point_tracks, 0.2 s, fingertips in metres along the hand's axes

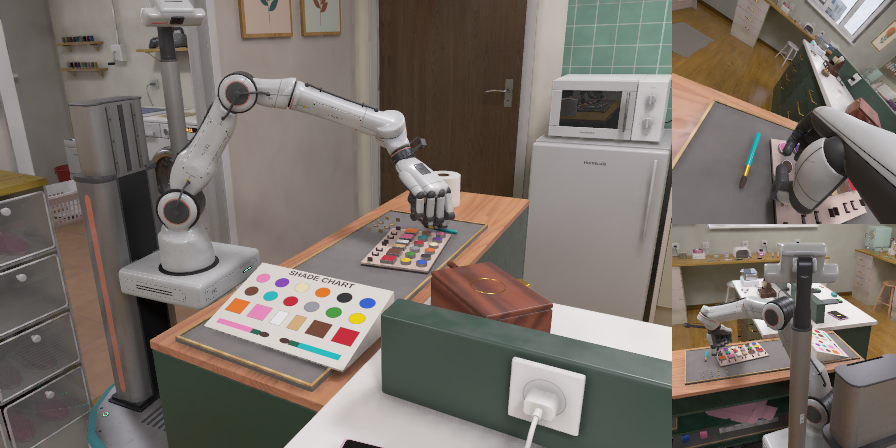R 254 11 1484, 3 94 33, 62 24 -75, 7, tips 24 46 154, 25 87 157, 9 62 105, -14 57 93, -30 56 85. Base. Camera 535, -4 -94 -33
0: (429.7, 184.2, 1.445)
1: (425.0, 225.9, 1.494)
2: (432.4, 228.3, 1.474)
3 thumb: (0.024, 0.046, 0.154)
4 index: (0.025, 0.087, 0.157)
5 middle: (0.009, 0.062, 0.105)
6 ring: (-0.014, 0.057, 0.093)
7 little: (-0.030, 0.056, 0.085)
base: (0.000, 0.000, 0.000)

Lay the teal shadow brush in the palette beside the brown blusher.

0: (430.9, 183.9, 1.448)
1: (425.9, 225.6, 1.497)
2: (434.2, 227.6, 1.479)
3 thumb: (0.025, 0.047, 0.154)
4 index: (0.025, 0.086, 0.157)
5 middle: (0.009, 0.062, 0.106)
